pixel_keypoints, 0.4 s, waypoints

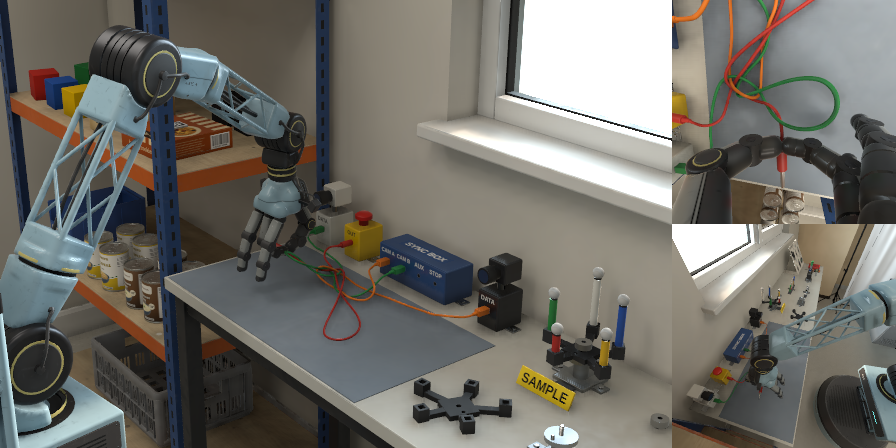R -107 60 2247, 2 90 44, -72 32 -62, 0, tips 0 -14 158, 30 95 176, 0 7 161, -30 95 176. Camera 1688, 0 -93 -37

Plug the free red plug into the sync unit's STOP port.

R454474468469533480461539484t500511493i500500500m500481487r500500500
